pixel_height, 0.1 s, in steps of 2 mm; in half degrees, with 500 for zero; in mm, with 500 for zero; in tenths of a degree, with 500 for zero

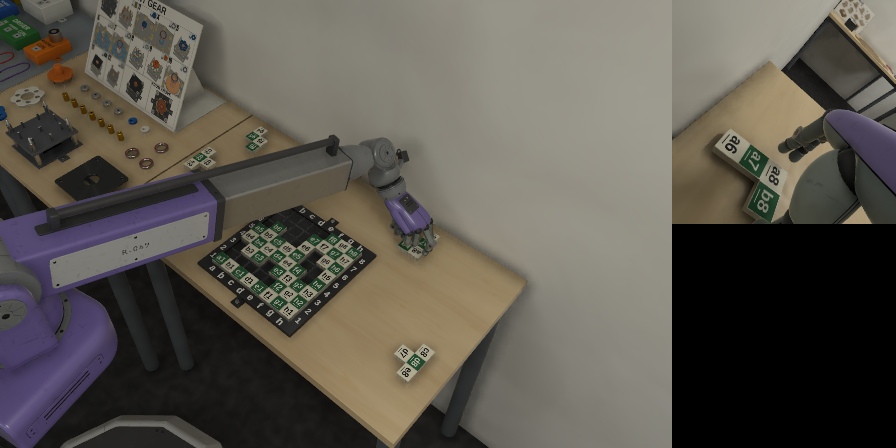R 197 1067 914, 1 100 -1, 76 -1 -65, 68, tips 15 6 122, 24 89 123, 7 89 123, -8 32 78, -18 32 70. Base. Camera 1907, 2 74 67, 100 -2 0

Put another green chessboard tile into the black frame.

R413239418500500499499t500500500i500500500m500499500r500500499l501500501 B500500500
